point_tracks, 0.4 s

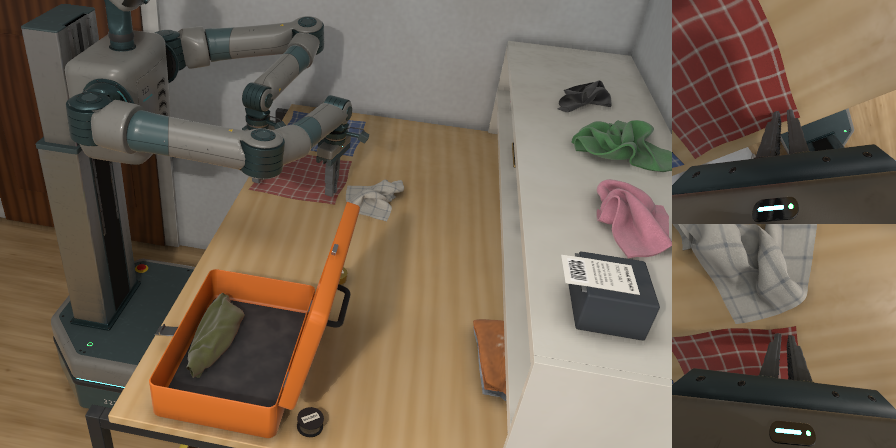R -15 -101 1954, -6 82 57, -44 49 -75, 12. L -234 -141 1986, -6 82 57, -44 49 -75, 12. Base. Camera 1068, 6 -82 -57
0: (332.5, 153.5, 1.885)
1: (332.4, 186.6, 1.966)
2: (327.6, 191.5, 1.942)
10: (257.0, 140.5, 1.918)
11: (254.4, 178.4, 1.974)
12: (260.0, 173.7, 1.998)
base: (0.000, 0.000, 0.000)

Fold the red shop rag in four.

0: (333.4, 152.2, 1.887)
1: (331.8, 185.1, 1.968)
2: (329.6, 190.5, 1.942)
10: (257.0, 139.4, 1.920)
11: (255.6, 177.5, 1.975)
12: (258.7, 172.2, 2.001)
